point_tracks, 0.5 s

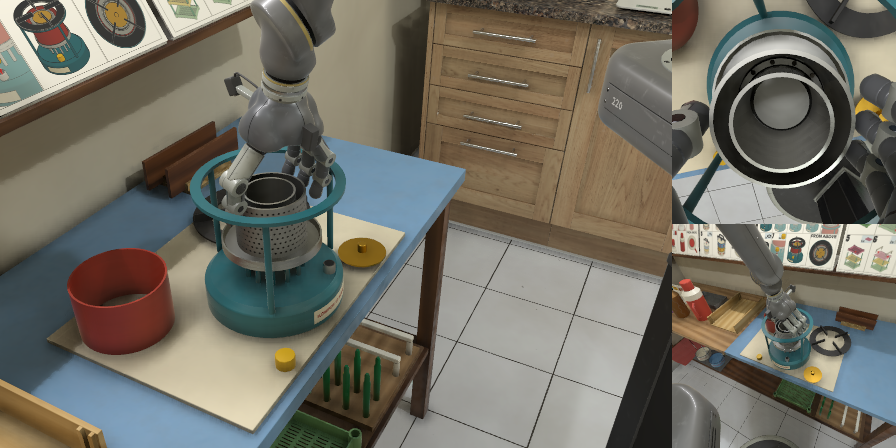R -96 -46 997, -16 72 68, 68 -42 61, 115, tips 0 -70 176, 30 66 178, 0 68 179, -30 66 178. Base. Camera 716, 0 -83 -56
0: (278.4, 125.0, 0.916)
1: (234.8, 210.1, 0.956)
2: (302.3, 174.5, 1.037)
3: (0.000, -0.070, 0.176)
4: (0.030, 0.066, 0.178)
5: (0.000, 0.068, 0.179)
6: (-0.030, 0.066, 0.178)
base: (0.000, 0.000, 0.000)

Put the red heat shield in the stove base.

0: (277.9, 112.1, 0.905)
1: (234.3, 198.4, 0.946)
2: (301.7, 163.9, 1.027)
3: (0.000, -0.069, 0.176)
4: (0.030, 0.067, 0.178)
5: (0.000, 0.067, 0.179)
6: (-0.030, 0.067, 0.178)
